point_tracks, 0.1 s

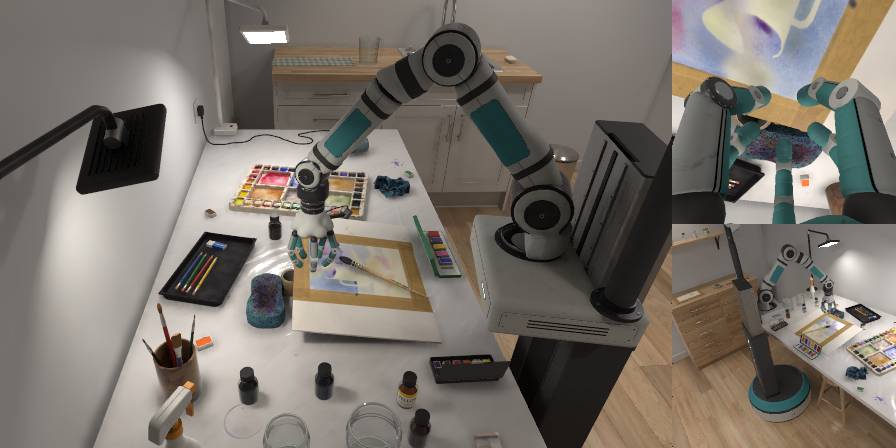R -63 93 1262, -3 87 49, -48 42 -77, 50, tips 0 -33 147, 32 -10 147, 19 27 146, -19 27 147, -32 -10 147. Base. Camera 891, 3 -84 -55
0: (311.5, 218.6, 1.203)
1: (318.0, 252.4, 1.289)
2: (304.0, 265.1, 1.235)
3: (0.000, -0.033, 0.147)
4: (0.032, -0.010, 0.147)
5: (0.019, 0.027, 0.146)
6: (-0.019, 0.027, 0.147)
7: (-0.032, -0.010, 0.147)
base: (0.000, 0.000, 0.000)

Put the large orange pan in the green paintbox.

0: (289.7, 226.6, 1.169)
1: (296.9, 260.2, 1.257)
2: (283.6, 274.5, 1.201)
4: (0.031, -0.011, 0.147)
5: (0.019, 0.027, 0.147)
6: (-0.020, 0.027, 0.147)
